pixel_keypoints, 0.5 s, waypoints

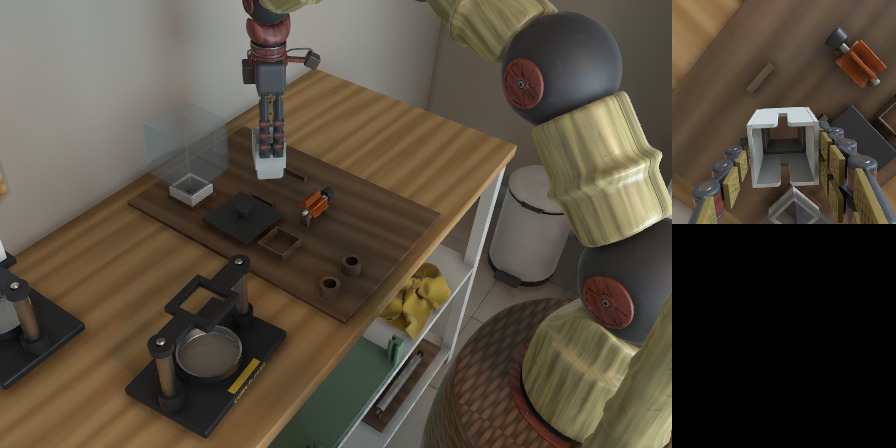R -131 -168 1288, -6 76 65, 20 65 -74, 59. Camera 1674, 6 -76 -65

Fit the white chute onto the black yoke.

R408314327415391340406427336
